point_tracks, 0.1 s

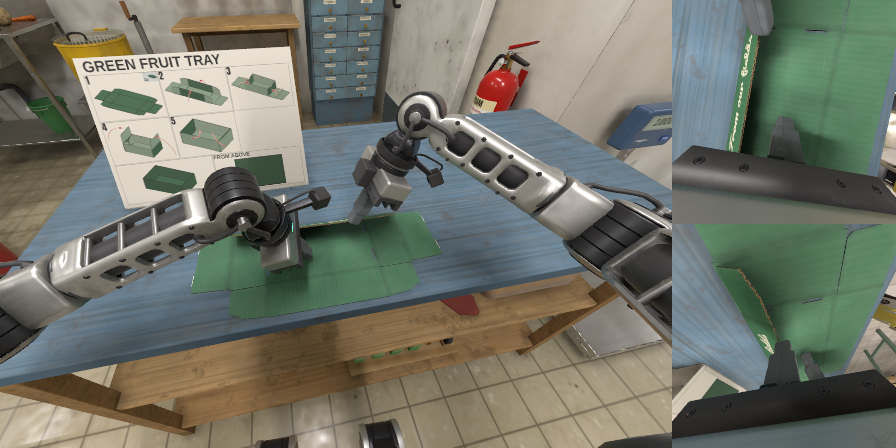R 37 -14 501, -41 68 60, 21 71 -67, 0. L -58 54 494, 30 40 87, 15 88 -45, 0. Base. Head -7 47. Camera 412, 0 -69 -73
0: (388.0, 164.5, 0.428)
1: (353.1, 212.3, 0.507)
2: (355.8, 219.6, 0.494)
10: (272.2, 227.0, 0.390)
11: (305.0, 256.4, 0.490)
12: (303.9, 246.6, 0.499)
base: (0.000, 0.000, 0.000)
head: (-0.129, 0.813)

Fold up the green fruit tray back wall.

0: (385.0, 172.1, 0.430)
1: (353.3, 220.8, 0.508)
2: (356.1, 228.0, 0.494)
10: (271.7, 224.7, 0.388)
11: (304.3, 255.3, 0.487)
12: (303.3, 245.3, 0.497)
